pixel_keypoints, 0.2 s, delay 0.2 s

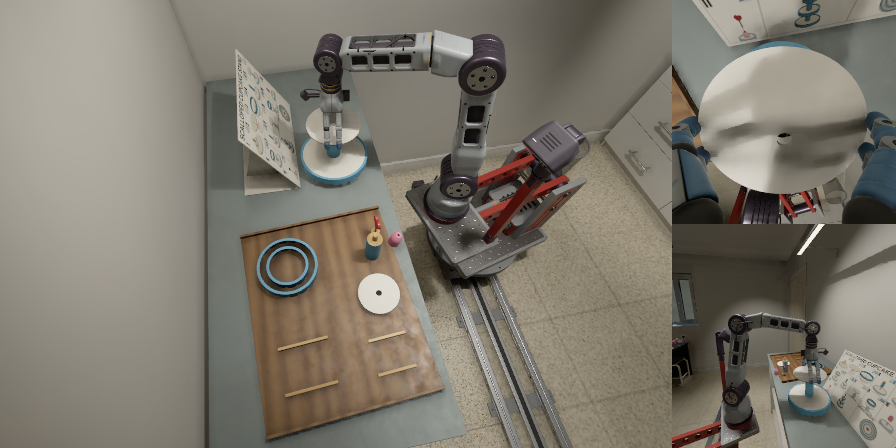R -10 -315 1131, 2 49 87, -2 -87 49, 126, tips 18 -91 135, 18 92 135, -18 92 135, -18 -92 135. Base. Camera 1001, -1 -50 -87

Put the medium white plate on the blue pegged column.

R495318515495386516496336513t500506503i500491505m500487507r500511507 B500500500
